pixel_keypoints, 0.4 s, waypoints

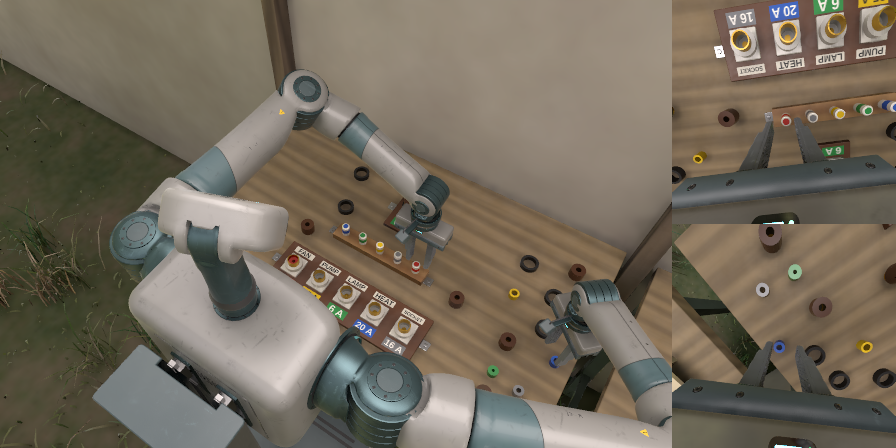R 505 290 1268, 4 57 82, -19 -80 56, 43. L 209 87 1398, 4 57 82, -83 -44 35, 39. Base. Camera 1292, -4 -57 -82

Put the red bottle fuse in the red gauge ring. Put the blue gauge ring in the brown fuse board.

R742663504730714503720676504 L585512505572544505592560505 B500499500
